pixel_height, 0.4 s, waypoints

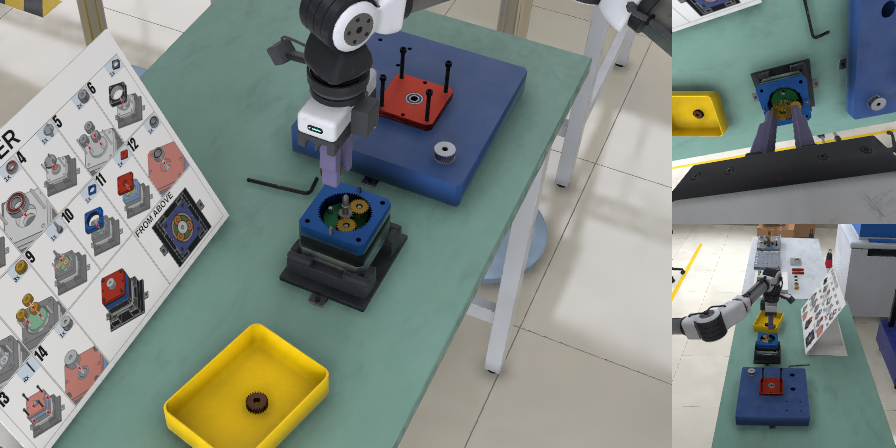R 7 864 894, 0 100 0, 44 0 90, 22. Camera 1024, 0 73 68, 100 -1 0

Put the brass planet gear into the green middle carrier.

R336178140500500500478
